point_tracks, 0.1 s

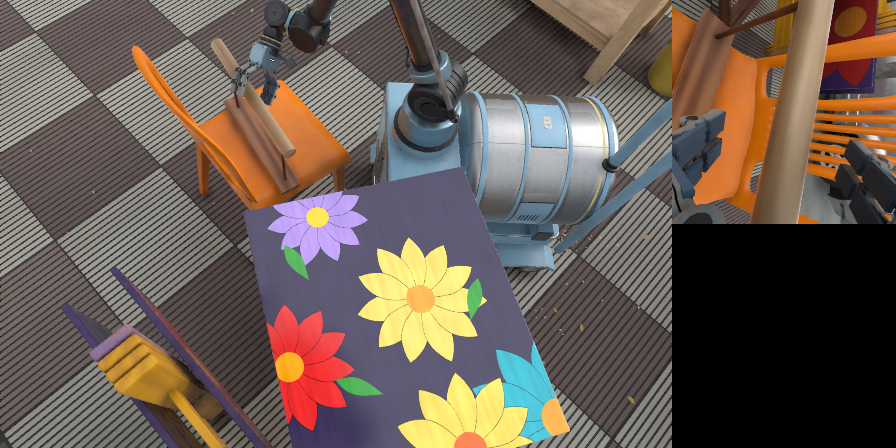R -257 -377 1539, -37 91 21, -51 -1 -86, 120. Camera 1950, 5 -40 -91
0: (263.5, 59.5, 1.514)
1: (264.4, 103.1, 1.599)
2: (234.2, 92.7, 1.478)

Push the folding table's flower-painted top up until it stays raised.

0: (264.4, 57.0, 1.509)
1: (265.3, 100.8, 1.594)
2: (235.1, 90.3, 1.474)
